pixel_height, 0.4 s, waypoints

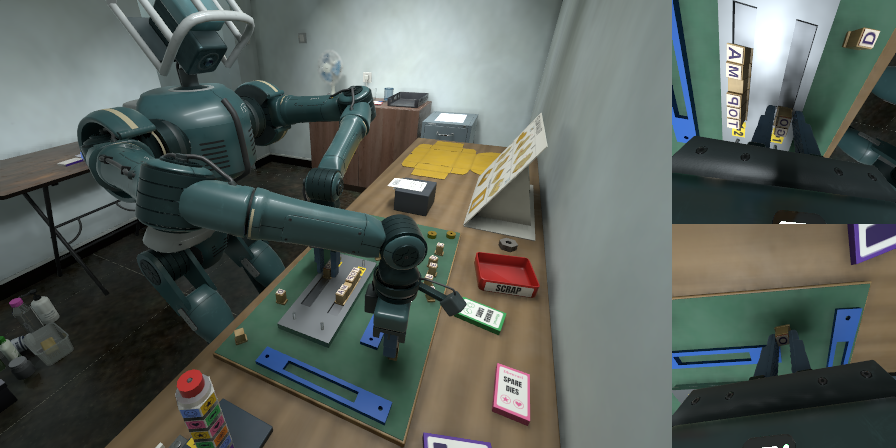R 83 456 368, 0 100 0, -29 0 -96, 16. L -30 460 582, 0 100 0, -90 0 44, 26. Base. Camera 511, -1 51 86, 100 2 0

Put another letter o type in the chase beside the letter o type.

R382319090500482500484 L325259071500500500500 B500500500
